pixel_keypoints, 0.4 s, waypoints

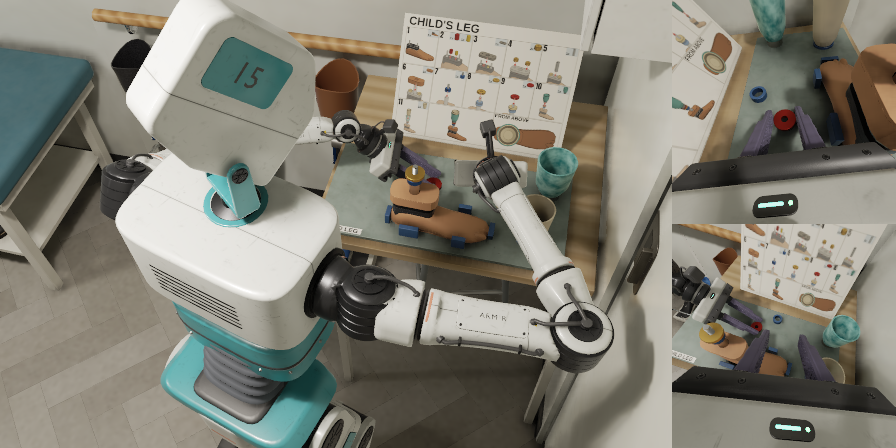R 301 -113 1413, 11 -14 98, 99 3 -11, 54. L 231 -101 1632, 81 45 38, -17 79 -58, 41. Base. Camera 1285, -7 -60 -80

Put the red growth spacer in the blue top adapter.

R649421500626416500662417500 L556381479595431482597407479 B500500500
